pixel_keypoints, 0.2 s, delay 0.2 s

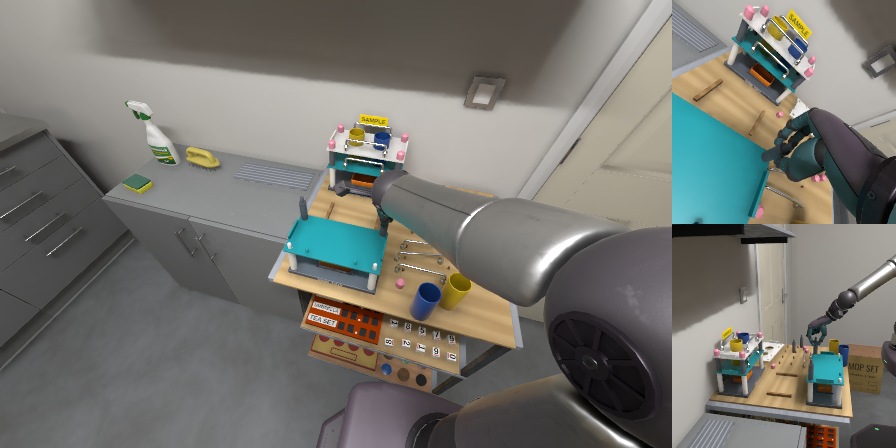R 126 -10 679, 5 63 77, 29 -75 59, 9, tips 14 33 123, 24 57 125, 3 55 124, -10 43 56, -22 42 51. Base. Camera 1517, 0 -66 -75

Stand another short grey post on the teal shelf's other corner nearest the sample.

R552446511547501513548493505t505534484i496481491m502486492r500500500l501499500 B500500500
